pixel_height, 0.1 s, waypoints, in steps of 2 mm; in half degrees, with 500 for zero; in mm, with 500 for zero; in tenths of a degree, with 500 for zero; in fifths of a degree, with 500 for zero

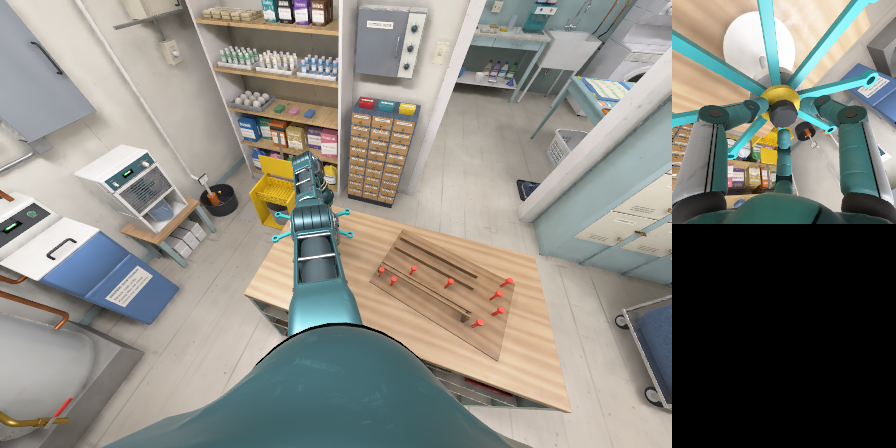R -90 655 547, -28 96 4, -95 -28 15, 44, tips 0 -30 153, 26 15 152, -27 15 152. Base. Head 3 52. Camera 1713, 0 79 62, 100 0 0

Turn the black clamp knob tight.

R311216529501419500499t500500500i500500500m500499500 E496500
